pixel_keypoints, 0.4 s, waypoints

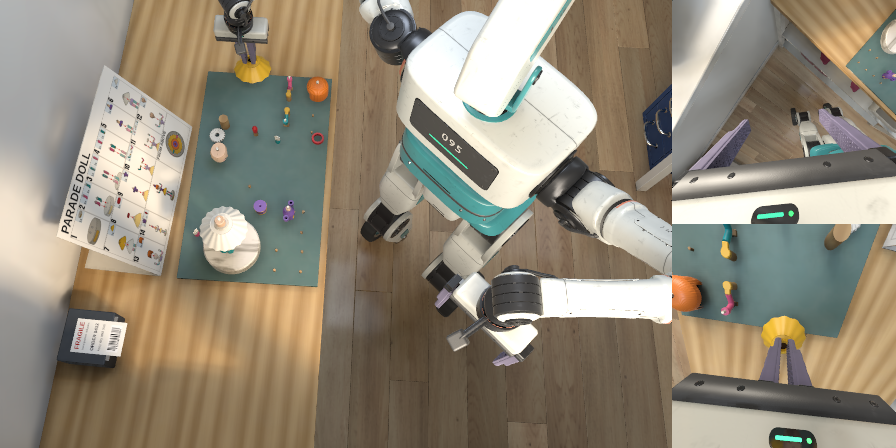R -236 -451 1601, -1 23 97, -100 -6 0, 11. L 237 185 1036, -2 33 94, -69 -69 23, 128. Base. Camera 1436, 2 -33 -94

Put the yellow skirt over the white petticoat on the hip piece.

R409199513432250506394246506 L651636500 B500500500
